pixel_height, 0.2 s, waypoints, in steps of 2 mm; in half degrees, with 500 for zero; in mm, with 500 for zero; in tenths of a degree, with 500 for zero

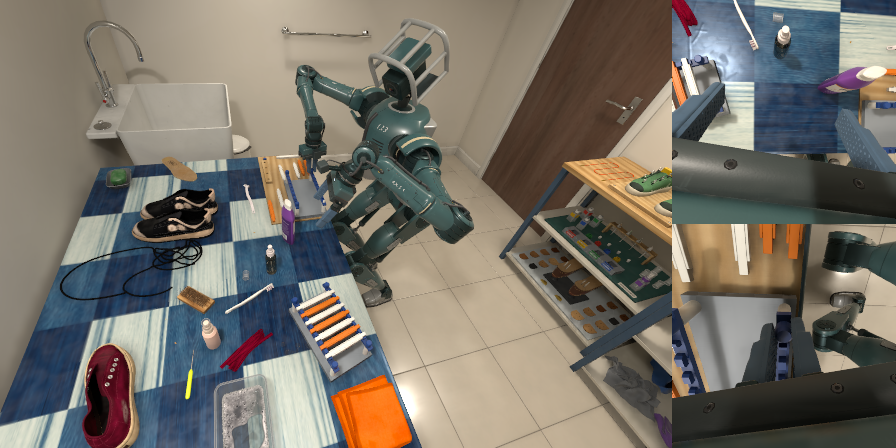R -30 770 1136, 0 100 0, 85 0 53, 16. L 11 580 661, -50 86 -6, -10 1 99, 110. Base. Camera 1594, 7 69 72, 100 -10 0

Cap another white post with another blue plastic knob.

R311169411500500500510 L318208508 B500500500
